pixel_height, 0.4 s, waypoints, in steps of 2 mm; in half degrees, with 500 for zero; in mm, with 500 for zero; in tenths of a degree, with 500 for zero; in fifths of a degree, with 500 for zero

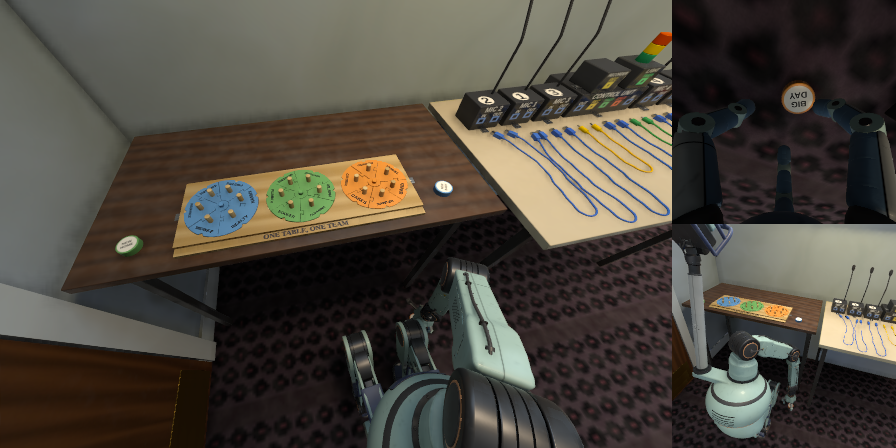R 401 1191 221, 0 100 0, 98 0 19, 74, tips 0 -45 147, 39 23 147, -39 23 147. Base. Head -12 56. Camera 1253, 0 83 56, 100 0 0

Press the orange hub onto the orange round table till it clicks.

R415316024500536499501t500500500i500500500m500500500 B500500500
